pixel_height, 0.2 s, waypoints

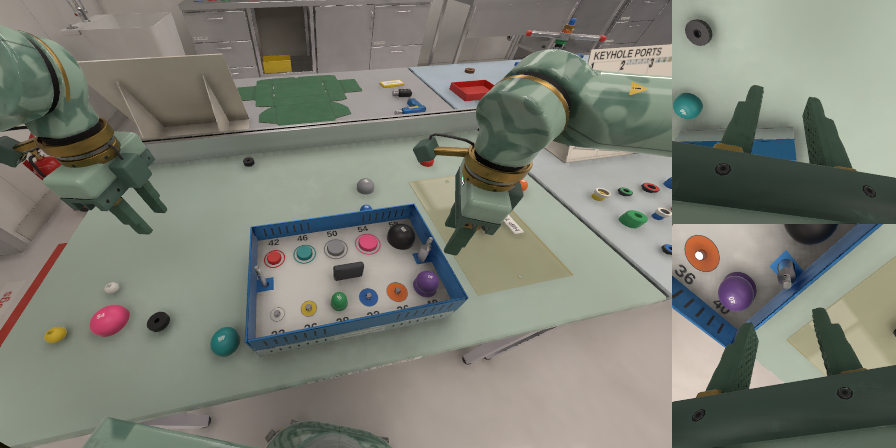R 195 315 246, 1 100 0, 31 0 95, 48. L -307 294 266, 0 100 1, 7 -1 100, 36. Base. Camera 456, 0 76 65, 100 0 0

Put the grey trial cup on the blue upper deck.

R459215131498501500500 L149215162500500500500 B500500499
